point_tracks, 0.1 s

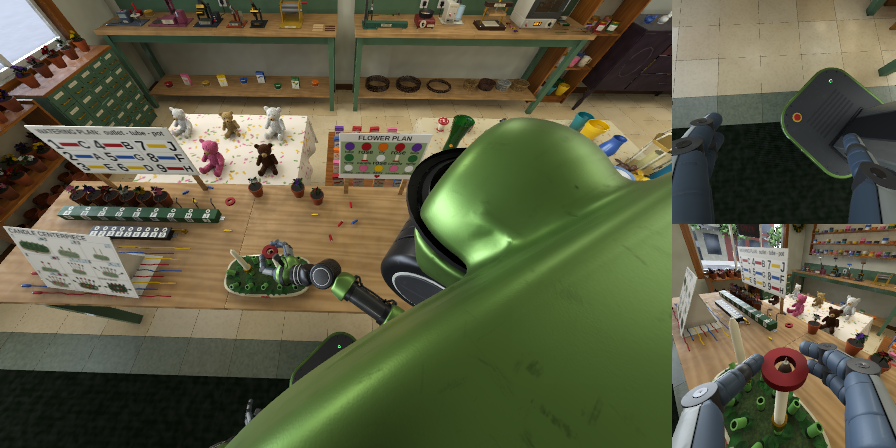R -223 93 754, -66 -43 62, 68 -69 25, 41, tips 0 -30 146, 12 25 146, -12 30 147. L -260 713 858, 6 9 99, 98 16 -7, 126, tips 0 75 145, 12 -74 147, -12 -74 147. Base. Head -42 57. Camera 1811, 0 -53 -85
0: (287.5, 270.4, 0.679)
1: (261.9, 257.0, 0.747)
2: (275.5, 244.1, 0.761)
3: (0.000, -0.030, 0.146)
4: (0.012, 0.025, 0.146)
5: (-0.012, 0.030, 0.147)
10: (254.1, 436.0, 0.739)
11: (285.6, 413.3, 0.853)
12: (248.8, 404.9, 0.863)
13: (0.000, 0.075, 0.145)
14: (0.012, -0.074, 0.147)
15: (-0.012, -0.074, 0.147)
base: (0.000, 0.000, 0.000)
head: (-0.729, 1.000)

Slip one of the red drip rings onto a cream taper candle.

0: (289.5, 274.6, 0.710)
1: (266.5, 259.7, 0.779)
2: (276.2, 250.4, 0.790)
3: (0.000, -0.026, 0.145)
5: (-0.012, 0.023, 0.146)
10: (254.1, 436.0, 0.739)
11: (285.6, 413.3, 0.853)
12: (248.8, 405.0, 0.863)
